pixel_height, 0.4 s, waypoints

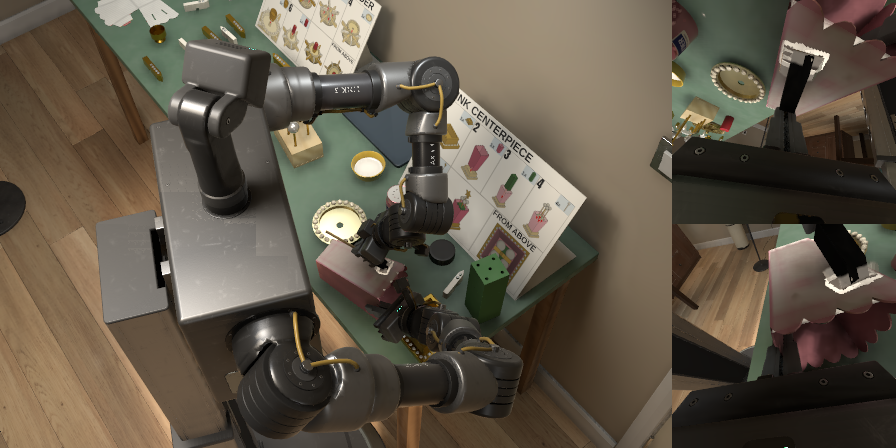R -8 1519 824, -62 57 55, 66 0 75, 2. L -34 1435 924, -48 83 28, -46 4 -89, 3. Base. Camera 1565, -5 82 57, 100 6 0

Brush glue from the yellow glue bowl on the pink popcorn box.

R371306045500499500499 L368252132499500499497
